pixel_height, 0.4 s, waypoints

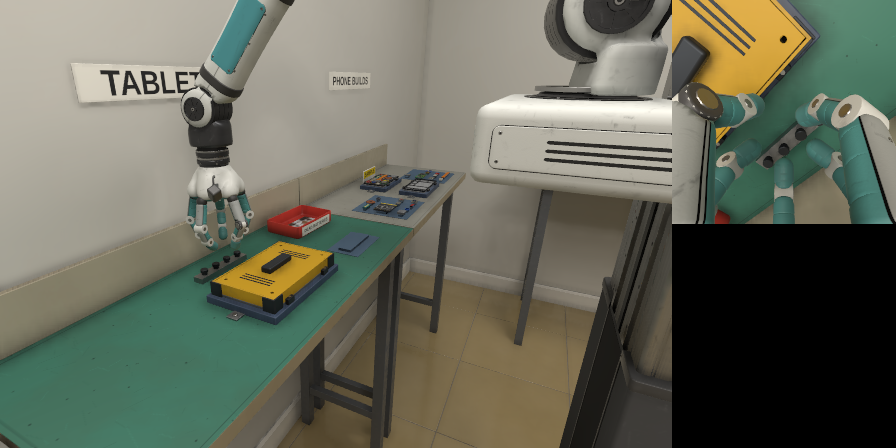R -226 303 732, 2 100 -1, -78 2 63, 49, tips 0 -39 146, 28 -9 146, 17 23 147, -18 24 147, -27 -9 147. Base. Camera 401, 0 35 94, 100 -1 0

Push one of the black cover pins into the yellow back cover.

R212237098501506502483t500513500i496501500m497496500r505493500l505501500 B500500500
